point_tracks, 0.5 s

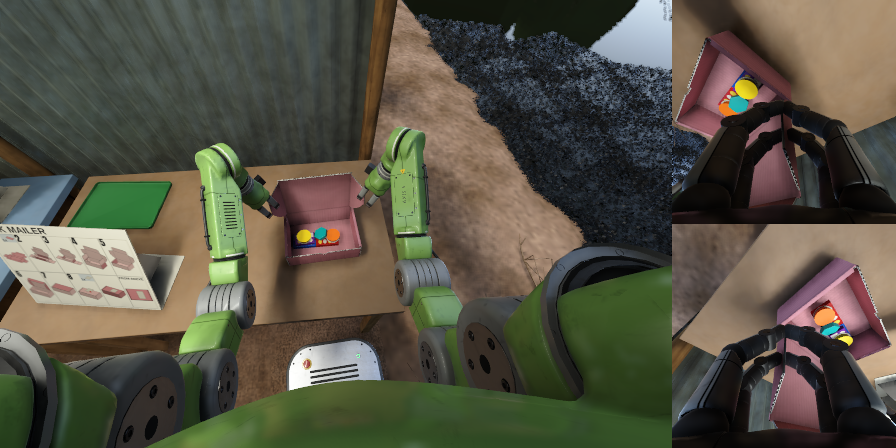R 102 -86 781, -24 37 90, -55 70 -44, 0, tips 18 -3 146, 18 6 146, -18 4 145, -18 -9 146. L -212 -51 762, 19 32 93, -76 -55 35, 0, tips 18 4 146, 18 -6 146, -18 -3 145, -18 10 146. Base. Camera 812, 0 -52 -85
0: (381.2, 176.6, 0.674)
1: (367.5, 194.7, 0.786)
2: (364.5, 198.7, 0.777)
3: (0.018, -0.003, 0.146)
4: (0.018, 0.006, 0.146)
5: (-0.018, 0.004, 0.145)
6: (-0.018, -0.009, 0.146)
10: (249.0, 190.4, 0.650)
11: (266.6, 205.5, 0.765)
12: (270.7, 208.8, 0.758)
13: (0.018, 0.004, 0.146)
14: (0.018, -0.006, 0.146)
15: (-0.018, -0.003, 0.145)
16: (-0.018, 0.010, 0.146)
base: (0.000, 0.000, 0.000)

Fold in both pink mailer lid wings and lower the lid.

0: (383.3, 174.9, 0.678)
1: (368.8, 193.6, 0.789)
2: (366.3, 197.7, 0.780)
3: (0.018, 0.021, 0.130)
4: (0.018, -0.028, 0.122)
5: (-0.018, -0.027, 0.124)
6: (-0.018, 0.025, 0.124)
10: (246.8, 189.0, 0.654)
11: (265.3, 204.7, 0.768)
12: (269.0, 208.2, 0.761)
13: (0.018, -0.020, 0.131)
14: (0.018, 0.030, 0.122)
15: (-0.018, 0.029, 0.123)
16: (-0.018, -0.024, 0.124)
